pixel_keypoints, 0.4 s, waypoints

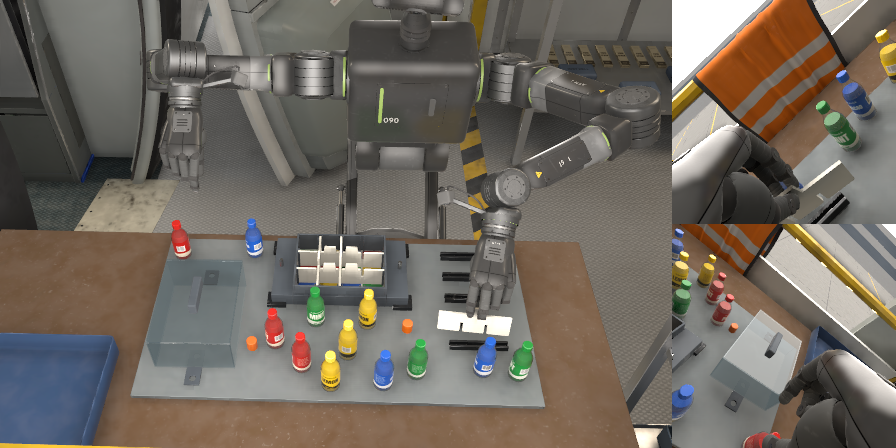R -267 -90 1284, 0 73 69, -3 69 -72, 20, tips 15 23 125, 15 71 125, 6 44 75, -10 40 66, -22 39 60. L 251 153 1200, -5 86 52, 24 -49 84, 0, tips 15 -40 124, 22 -55 125, 3 -54 124, -10 -40 66, -22 -39 59. Base. Camera 1087, 0 -69 -73

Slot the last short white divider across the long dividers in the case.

R352353500363422498360438501t500500500i500500500m500500500l500500500 L617508505607582512601589515t500492498i499503499m500504498r500500500l500500499 B500500500
